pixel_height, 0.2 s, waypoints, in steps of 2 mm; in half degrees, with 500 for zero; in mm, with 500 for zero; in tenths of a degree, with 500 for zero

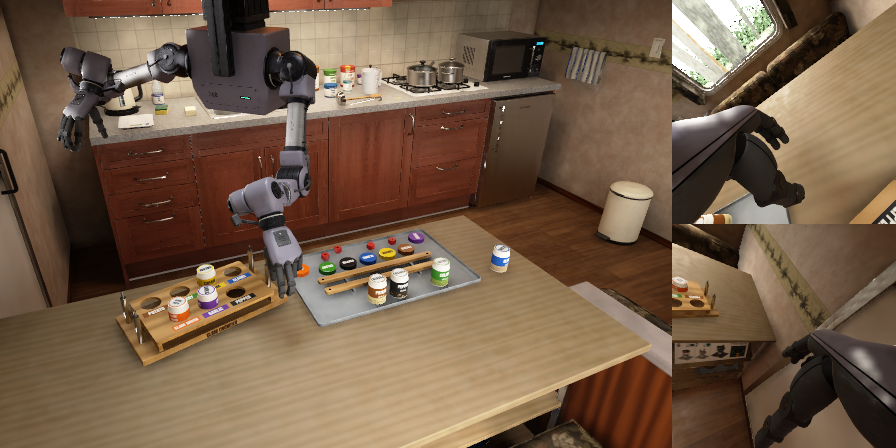R -735 482 1401, 0 100 0, -36 0 -93, 96, tips 15 -12 123, 26 105 124, 5 106 125, -16 106 122, -40 102 103. L -135 697 973, 0 100 1, -47 -1 88, 60, tips 15 -9 124, 24 -84 126, 5 -84 125, -11 -40 66, -27 -38 59. Base. Camera 1673, 0 48 88, 100 -1 0

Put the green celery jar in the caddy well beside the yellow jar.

L295283487500480500501t500500500i500500500r500500500l500500500 B500500500
